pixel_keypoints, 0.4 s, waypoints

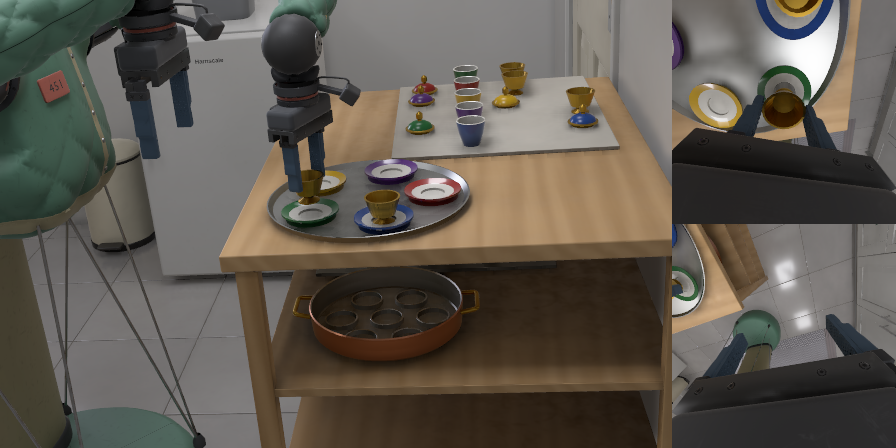R -209 -114 1192, 9 91 40, -20 41 -89, 110. L -45 -73 1487, 9 91 40, -52 39 -77, 55. Base. Camera 594, -9 -91 -40

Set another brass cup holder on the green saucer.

R316220500 L464337505460458508483435502 B500500500
